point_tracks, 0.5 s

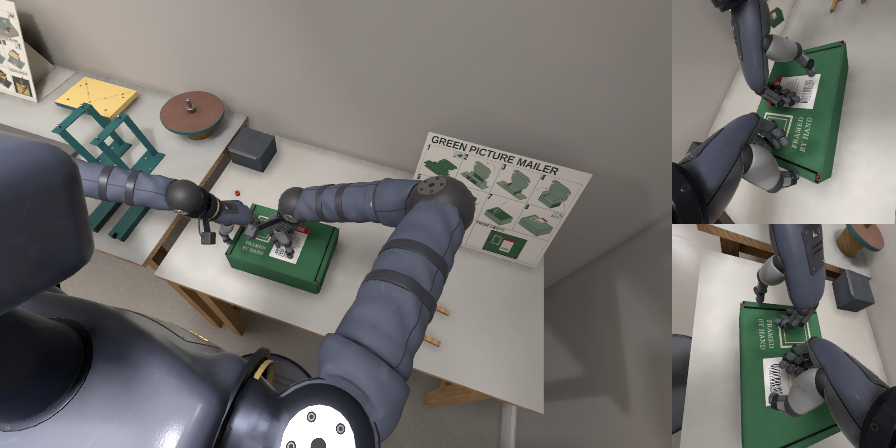R -136 64 874, 10 76 65, -58 -48 65, 40, tips 15 19 125, 21 74 125, 4 73 126, -13 76 121, -28 78 109. L -258 35 891, -18 57 80, -87 29 -40, 40, tips 15 -19 125, 21 -72 125, 4 -75 125, -12 -75 121, -27 -78 109. Base. Camera 885, 4 -52 -85
0: (273.3, 211.7, 0.796)
1: (288.9, 253.3, 0.854)
2: (278.0, 241.3, 0.893)
3: (0.015, 0.019, 0.125)
4: (0.021, 0.074, 0.125)
5: (0.004, 0.073, 0.126)
6: (-0.013, 0.076, 0.121)
7: (-0.028, 0.078, 0.109)
10: (236.4, 209.3, 0.795)
11: (227.9, 239.6, 0.879)
12: (249.8, 232.8, 0.903)
13: (0.015, -0.019, 0.125)
14: (0.021, -0.072, 0.125)
15: (0.004, -0.075, 0.125)
16: (-0.012, -0.075, 0.121)
17: (-0.027, -0.078, 0.109)
base: (0.000, 0.000, 0.000)

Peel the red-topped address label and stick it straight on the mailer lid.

0: (279.9, 225.6, 0.782)
1: (295.8, 267.8, 0.837)
2: (283.4, 254.1, 0.880)
4: (0.021, 0.076, 0.126)
5: (0.004, 0.081, 0.128)
6: (-0.013, 0.075, 0.121)
7: (-0.028, 0.079, 0.109)
10: (237.3, 211.2, 0.804)
11: (225.8, 241.8, 0.884)
12: (251.4, 234.1, 0.914)
13: (0.016, -0.019, 0.124)
14: (0.021, -0.088, 0.126)
15: (0.004, -0.079, 0.127)
